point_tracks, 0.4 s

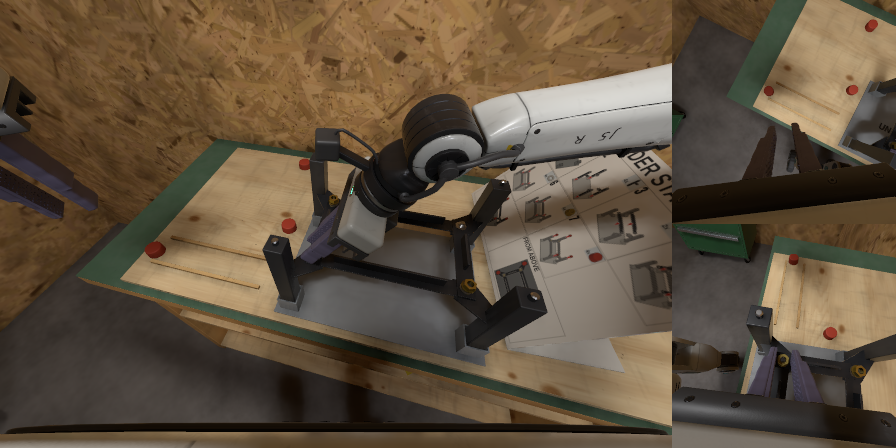R -39 40 413, -52 45 73, 23 -75 62, 24. L -338 -28 309, -8 44 89, 93 -28 22, 27. Base. Head 0 50. Camera 504, 0 -64 -77
0: (352.7, 212.2, 0.326)
1: (308.3, 257.4, 0.399)
2: (315.9, 236.2, 0.427)
10: (-63.1, 125.3, 0.202)
11: (89.3, 196.3, 0.314)
12: (45.5, 206.1, 0.304)
base: (0.000, 0.000, 0.000)
head: (0.001, 0.874)

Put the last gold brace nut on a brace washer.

0: (352.5, 207.7, 0.319)
1: (307.2, 255.2, 0.392)
2: (315.4, 232.5, 0.421)
10: (-63.4, 125.0, 0.202)
11: (89.2, 196.1, 0.314)
12: (45.4, 206.0, 0.304)
